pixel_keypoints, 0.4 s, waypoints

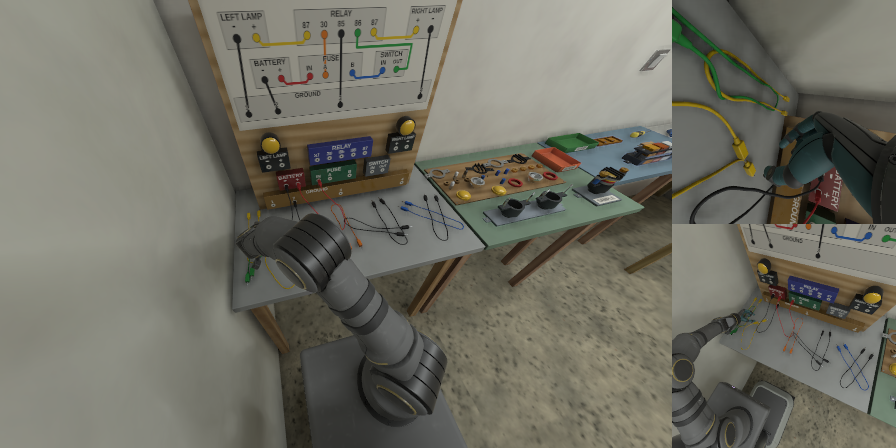R -215 25 793, 44 9 89, -76 -48 43, 19, tips 13 18 104, 13 62 105, 6 36 62. Base. Head -15 48. Camera 669, 0 -67 -74

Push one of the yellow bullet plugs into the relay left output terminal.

R418510534447518528438507532t499500500i500500500m500500500 B500500500 E500500
